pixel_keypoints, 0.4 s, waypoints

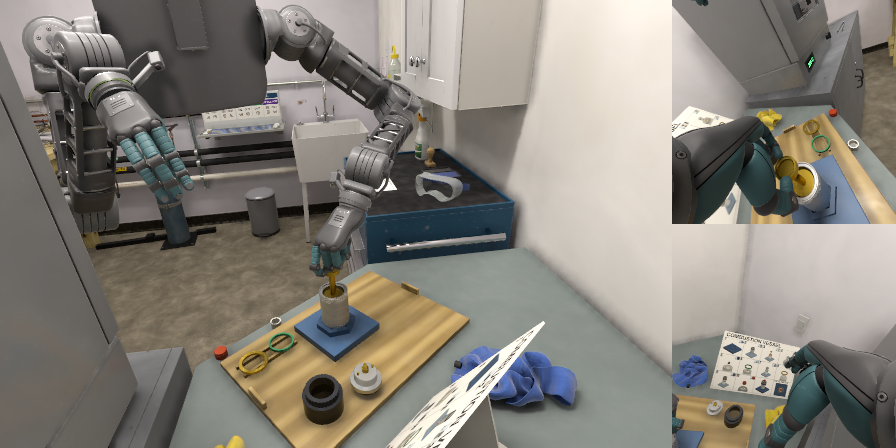R -225 -65 541, 40 82 41, 42 23 -88, 96, tips 15 -12 123, 21 106 124, 4 106 125, -13 107 122. L -7 98 771, 4 89 45, 61 -37 70, 17, tips 17 -24 107, 17 -68 108, 6 -45 62, -11 -43 55. Base. Camera 589, -7 -90 -43

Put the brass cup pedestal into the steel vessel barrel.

Ri500500500r500500500 L494517522500588514494596528t500495498i501507497m500500500r500500500 B500500500
